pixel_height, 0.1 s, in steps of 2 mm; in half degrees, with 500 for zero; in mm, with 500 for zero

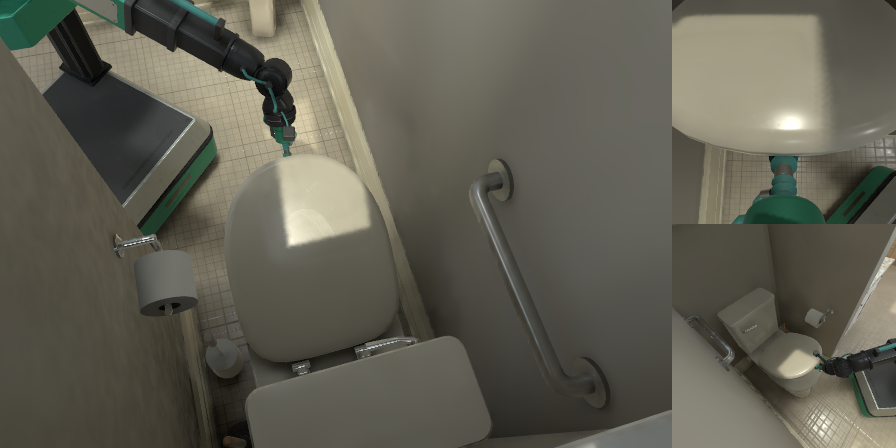R -45 1041 603, 16 83 -54, -88 -13 -46, 40. Camera 1714, 5 92 40, 100 -6 0

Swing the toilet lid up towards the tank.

R291164359498500500500
